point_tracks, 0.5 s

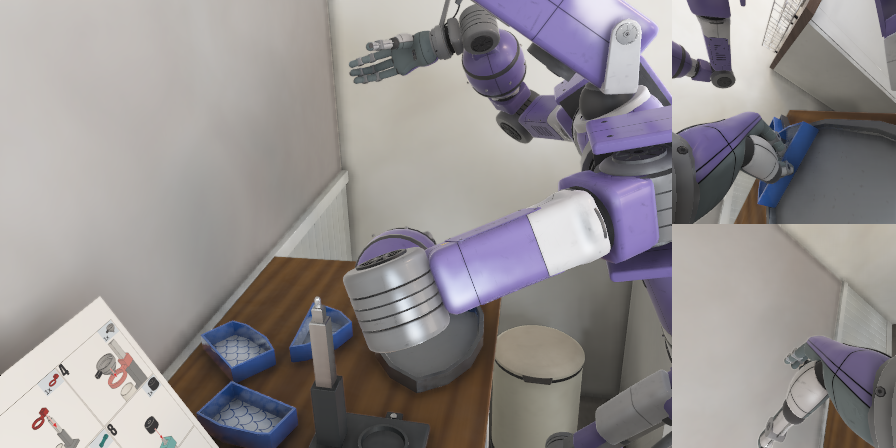R 53 -323 1180, -94 22 -24, -23 7 97, 96, tips 15 -12 123, 21 106 124, 4 106 125, -13 107 122. L 188 133 1129, -6 67 74, -66 53 -53, 0, tips 16 -42 124, 21 -57 125, 5 -54 125, -12 -51 121. Base. Camera 1417, -8 -92 -39
0: (418.9, 46.6, 1.209)
1: (371.0, 45.5, 1.123)
2: (354.5, 65.8, 1.236)
3: (0.015, -0.012, 0.123)
4: (0.021, 0.106, 0.124)
5: (0.004, 0.106, 0.125)
6: (-0.013, 0.107, 0.122)
10: (449.1, 253.8, 1.040)
11: (433.2, 297.9, 1.123)
12: (439.4, 291.5, 1.134)
13: (0.016, -0.042, 0.124)
14: (0.021, -0.057, 0.125)
15: (0.005, -0.054, 0.125)
16: (-0.012, -0.051, 0.121)
base: (0.000, 0.000, 0.000)

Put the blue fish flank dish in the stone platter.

0: (418.9, 46.6, 1.209)
1: (371.1, 45.5, 1.123)
2: (354.5, 65.8, 1.236)
10: (449.3, 252.1, 1.038)
11: (433.0, 296.7, 1.121)
12: (440.0, 289.5, 1.133)
13: (0.016, -0.039, 0.124)
14: (0.021, -0.059, 0.125)
15: (0.005, -0.055, 0.125)
16: (-0.013, -0.054, 0.121)
